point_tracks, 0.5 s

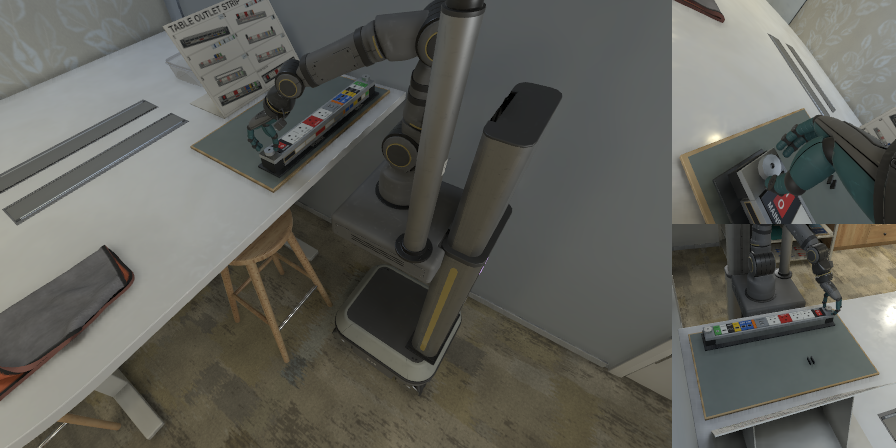R -187 -204 872, 7 64 77, -95 -18 24, 34, tips 8 14 104, 18 61 105, 3 60 105. Base. Camera 1607, -6 -64 -77
0: (253.1, 105.3, 0.779)
1: (274.1, 147.8, 0.865)
2: (255.8, 145.2, 0.878)
3: (0.008, 0.014, 0.104)
4: (0.018, 0.061, 0.105)
5: (0.003, 0.060, 0.105)
base: (0.000, 0.000, 0.000)

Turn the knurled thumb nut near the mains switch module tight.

0: (258.6, 112.0, 0.760)
1: (278.2, 154.6, 0.846)
2: (261.8, 152.2, 0.857)
3: (0.015, 0.021, 0.104)
4: (0.018, 0.060, 0.106)
5: (0.003, 0.061, 0.105)
